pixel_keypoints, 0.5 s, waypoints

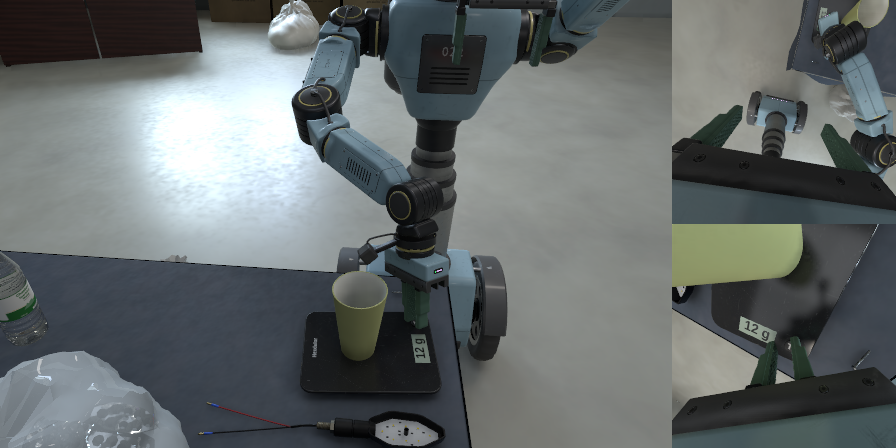R 138 161 800, 6 95 30, -50 -23 83, 20. L 253 -265 734, 0 82 57, -99 -6 9, 110. Camera 625, 0 -82 -57

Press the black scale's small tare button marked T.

R577549506582648515574640496 L673131500
